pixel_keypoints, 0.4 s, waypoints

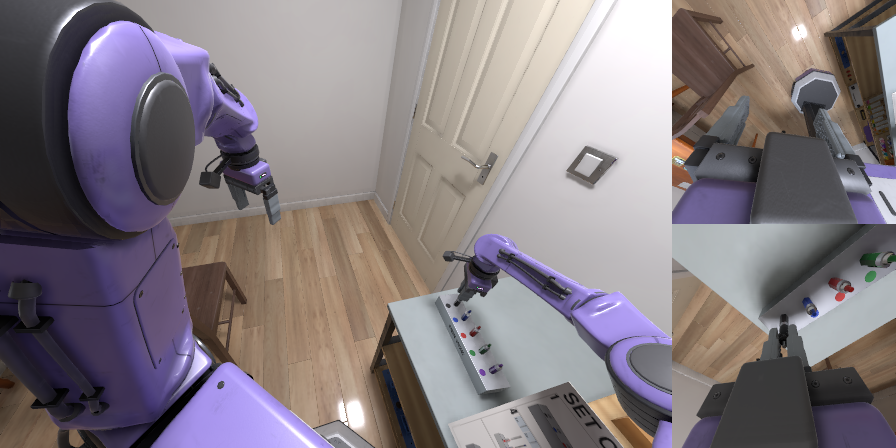R 400 219 701, 0 73 68, -35 64 -69, 14. L -185 -33 530, 0 74 68, 86 35 -37, 94. Base. Camera 757, 0 -73 -68

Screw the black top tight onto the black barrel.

R642569501625594506626611495 L408408500 B500500500
